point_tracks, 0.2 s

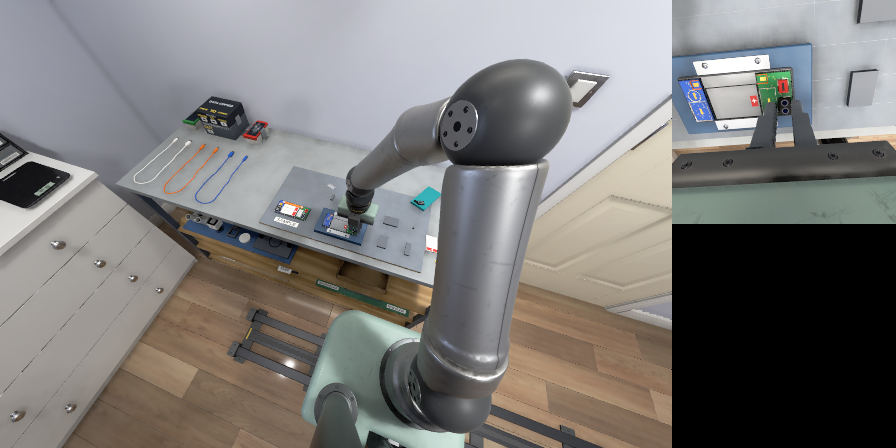R 63 11 759, 0 53 85, 94 28 -18, 16. Base. Camera 706, 0 -53 -85
0: (357.2, 204.5, 0.658)
1: (349.1, 224.8, 0.762)
2: (359.5, 227.8, 0.756)
base: (0.000, 0.000, 0.000)

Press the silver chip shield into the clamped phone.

0: (355.1, 197.1, 0.658)
1: (347.3, 218.3, 0.763)
2: (357.6, 221.5, 0.756)
